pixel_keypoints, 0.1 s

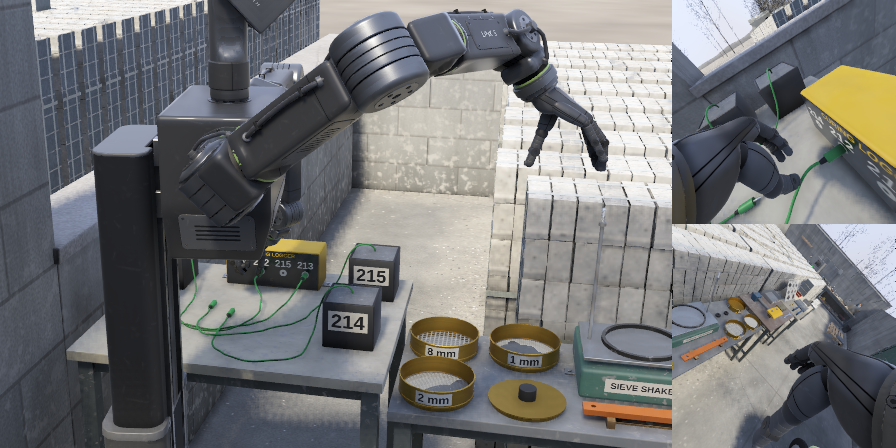R 336 -93 1307, -1 95 32, 100 2 -3, 81, tips 13 -10 103, 18 89 104, 3 90 105, -11 90 102, -24 88 86. L -205 111 2126, 3 85 52, 98 8 -18, 23, tips 12 -22 104, 19 -57 105, 5 -57 105, -8 -33 55, -18 -33 50. Base. Camera 867, 1 -95 -32

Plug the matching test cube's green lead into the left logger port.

R733284500691404500759406500 L401510480411580474396579474t500500500i500500500m500500500r499500500l500500500 B500500500
